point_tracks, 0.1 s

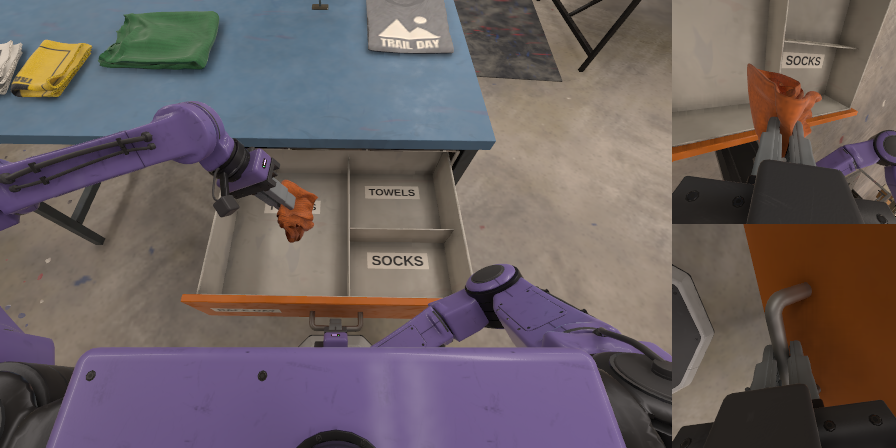R -1 254 724, 0 -21 98, 0 -98 -21, 14. L -100 -43 575, 52 43 74, 85 -18 -50, 11. Base. Head 0 63. Camera 1432, 0 -45 -89
0: (334.7, 358.7, 0.607)
1: (334.5, 332.5, 0.727)
2: (334.5, 320.1, 0.720)
10: (236.8, 166.3, 0.486)
11: (290.0, 199.5, 0.568)
12: (278.1, 202.8, 0.583)
base: (0.000, 0.000, 0.000)
head: (0.000, 1.100)

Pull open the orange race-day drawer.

0: (334.8, 359.0, 0.607)
1: (334.6, 330.4, 0.726)
2: (334.5, 323.1, 0.722)
10: (269.8, 171.0, 0.493)
11: (316.5, 203.9, 0.575)
12: (306.3, 206.4, 0.588)
